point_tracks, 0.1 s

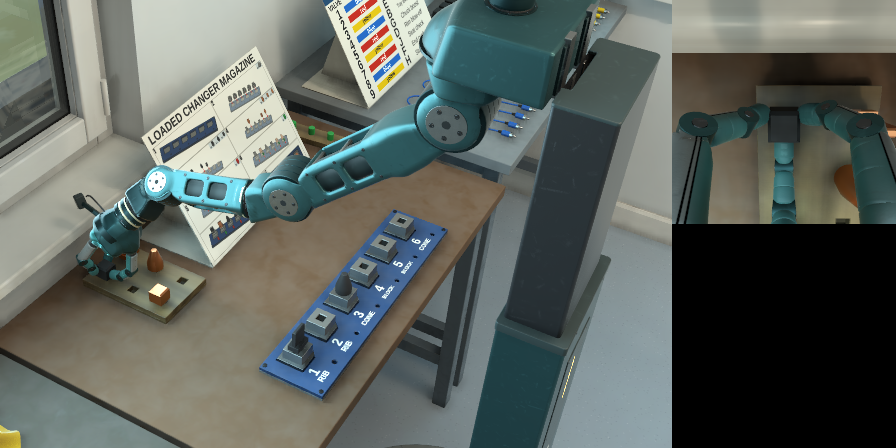R -444 83 1795, -36 60 71, 82 -16 55, 26, tips 0 -22 152, 20 11 152, -17 10 151. Base. Camera 1264, 5 -77 -63
0: (116.8, 228.7, 1.709)
1: (93.5, 268.2, 1.782)
2: (116.5, 263.6, 1.807)
3: (0.000, -0.022, 0.152)
4: (0.020, 0.011, 0.152)
5: (-0.017, 0.010, 0.151)
base: (0.000, 0.000, 0.000)

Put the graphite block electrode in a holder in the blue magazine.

0: (116.1, 223.3, 1.701)
1: (96.4, 262.4, 1.778)
2: (112.1, 259.4, 1.795)
3: (0.000, -0.010, 0.146)
4: (0.003, 0.002, 0.144)
5: (-0.004, 0.003, 0.144)
